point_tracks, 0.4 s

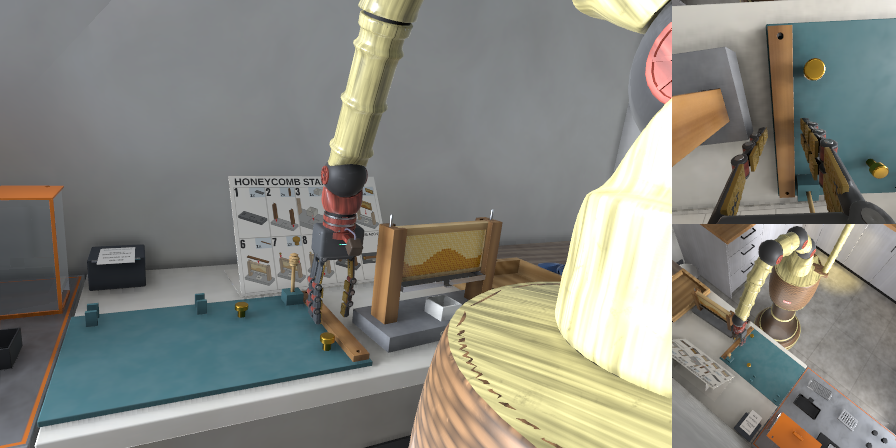R -11 173 892, -10 95 30, -91 3 -40, 54. Base. Camera 1272, 7 -97 -24
0: (335.2, 252.9, 0.856)
1: (345.8, 305.3, 0.907)
2: (312.8, 309.3, 0.877)
base: (0.000, 0.000, 0.000)

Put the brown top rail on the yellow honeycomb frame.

0: (334.8, 257.0, 0.859)
1: (345.3, 308.9, 0.910)
2: (312.4, 313.1, 0.880)
